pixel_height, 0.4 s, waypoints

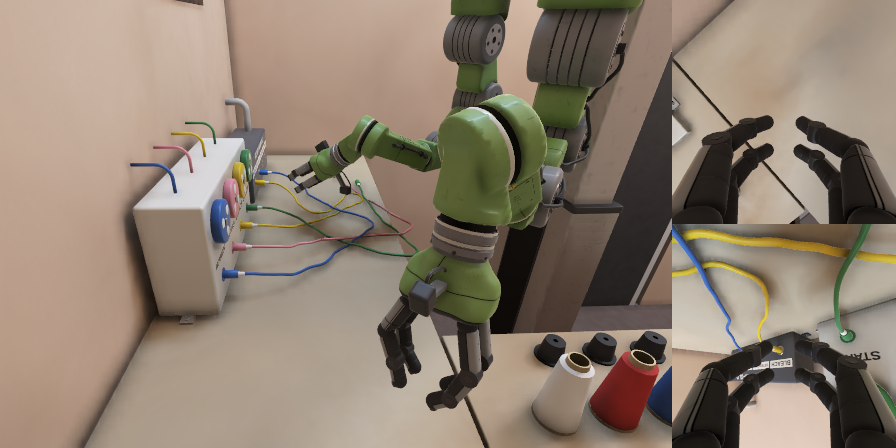R -85 367 943, -64 60 47, -59 -1 -81, 24, tips 18 -20 147, 18 20 147, -18 20 147, -18 -20 147. L 103 338 283, -15 97 -21, -78 1 62, 24, tips 18 20 146, 18 -20 147, -18 -20 147, -18 20 146. Base. Camera 474, 1 47 89, 100 -2 0

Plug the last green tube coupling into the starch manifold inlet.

R331169095504552502499t500500500i500501500m500500500r500500500 L424377137500500500501t500500500i500500500m500500500r500501500 B500500500
